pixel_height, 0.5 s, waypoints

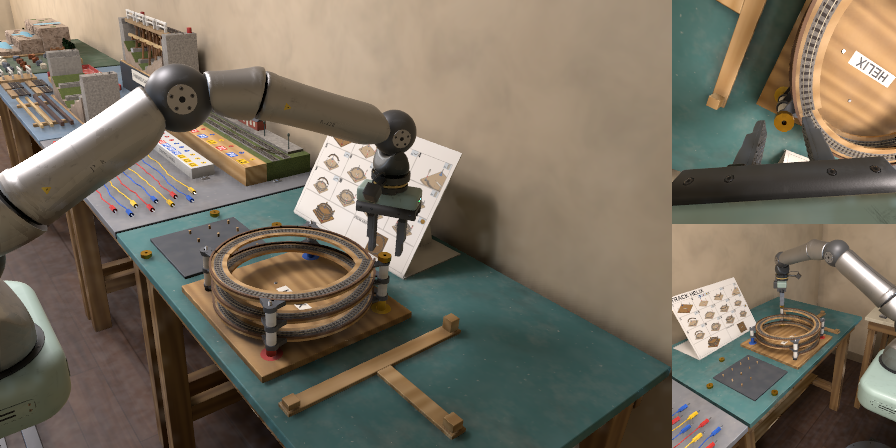R 108 535 983, 0 100 0, -93 0 36, 42. Base. Camera 691, 1 45 89, 100 -3 0

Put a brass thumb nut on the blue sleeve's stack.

R385240168 B500500500
